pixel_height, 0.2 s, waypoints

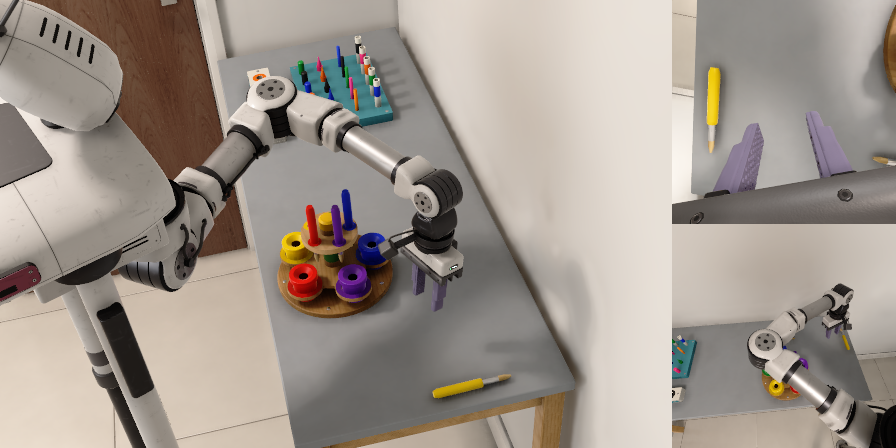R 49 1194 1117, -10 99 -7, -58 0 82, 40. Base. Camera 1334, -6 67 74, 100 10 0

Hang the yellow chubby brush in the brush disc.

R437327110513520477500 B500500500
